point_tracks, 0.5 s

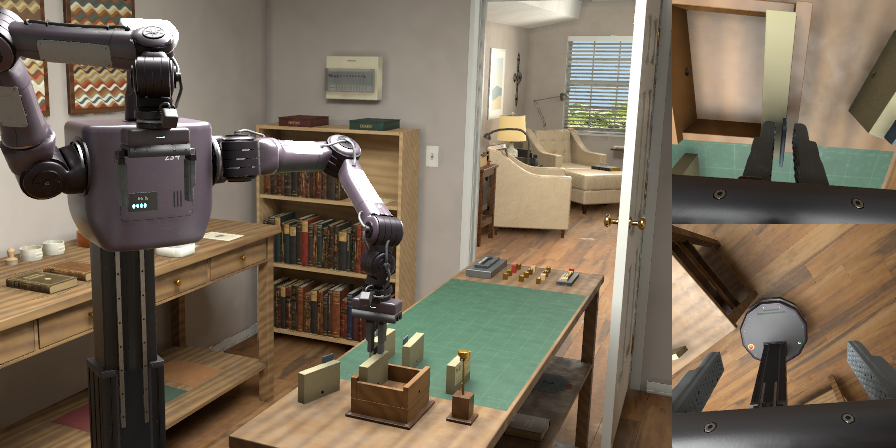R -316 -48 1459, -1 98 19, -84 9 -54, 110. L 95 295 1974, -1 98 19, -90 -10 43, 15. Base. Camera 1650, 1 -98 -19
0: (154.3, 127.4, 1.436)
1: (190.4, 192.9, 1.494)
2: (120.1, 198.4, 1.424)
10: (376.1, 298.0, 1.951)
11: (368.2, 345.2, 1.981)
12: (381.7, 347.6, 1.966)
base: (0.000, 0.000, 0.000)

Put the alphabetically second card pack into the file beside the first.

0: (153.8, 127.3, 1.436)
1: (190.0, 192.8, 1.494)
2: (119.8, 198.4, 1.424)
10: (381.0, 278.4, 1.972)
11: (371.3, 325.2, 2.004)
12: (388.2, 327.9, 1.986)
